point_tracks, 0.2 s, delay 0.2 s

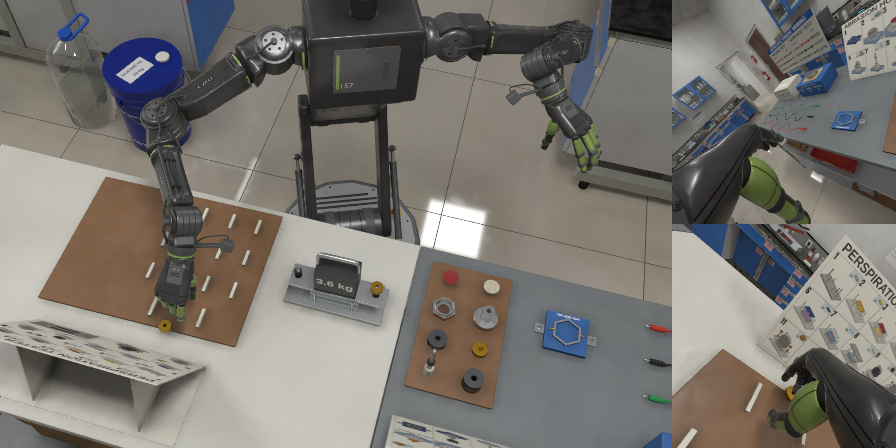R -340 190 1598, -2 56 83, -25 80 -54, 28, tips 15 17 124, 15 77 126, 7 44 74, -10 40 66, -21 39 59. L 529 -157 1611, 14 71 69, -60 -49 63, 96, tips 15 12 123, 21 -106 124, 4 -106 125, -13 -107 122, -28 -104 102. Base. Camera 1510, 2 -56 -83
0: (177.7, 280.3, 1.499)
1: (190.2, 296.9, 1.612)
2: (182.5, 315.1, 1.585)
3: (0.015, 0.017, 0.124)
4: (0.015, 0.077, 0.126)
5: (0.007, 0.044, 0.074)
6: (-0.010, 0.040, 0.066)
7: (-0.021, 0.039, 0.059)
10: (568.6, 112.6, 1.528)
11: (544.2, 144.5, 1.647)
12: (584.7, 166.2, 1.574)
13: (0.015, 0.012, 0.123)
14: (0.021, -0.106, 0.124)
15: (0.004, -0.106, 0.125)
16: (-0.013, -0.107, 0.122)
17: (-0.028, -0.104, 0.102)
base: (0.000, 0.000, 0.000)

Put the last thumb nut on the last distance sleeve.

0: (177.8, 281.4, 1.503)
1: (190.4, 297.9, 1.615)
2: (182.7, 316.1, 1.589)
3: (0.014, 0.017, 0.124)
5: (0.007, 0.044, 0.075)
10: (568.7, 112.6, 1.528)
11: (544.2, 144.5, 1.647)
12: (584.8, 166.2, 1.574)
base: (0.000, 0.000, 0.001)
